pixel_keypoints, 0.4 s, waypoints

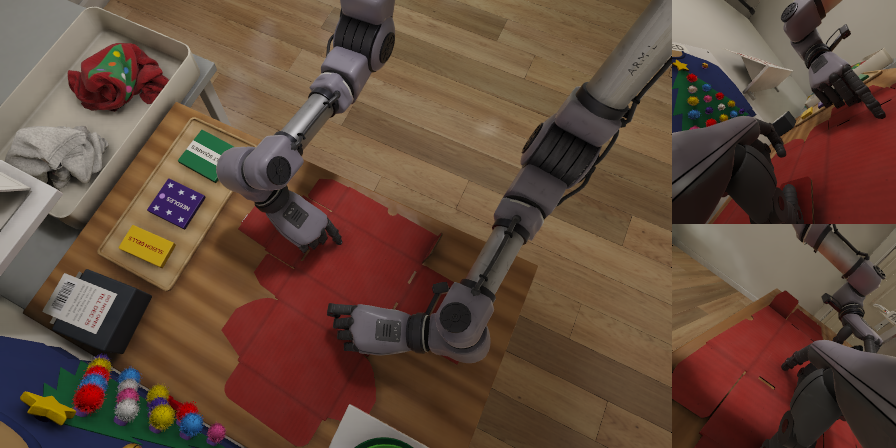R -47 15 928, 4 34 94, 85 49 -22, 69, tips 15 -11 122, 26 102 125, 5 44 74, -11 40 66, -27 38 60. L 18 180 846, -50 23 84, 86 26 44, 22, tips 17 -21 109, 23 -73 110, 5 -43 74, -11 -40 66, -27 -38 60. Base. Camera 890, -3 -34 -94

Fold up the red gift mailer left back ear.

R471478512462497509491523513t499504501i498489502m500500501r500500500l500500500 L546636503519646504497640502t498502501i500500500m500500500r500500500l500500500 B500500500
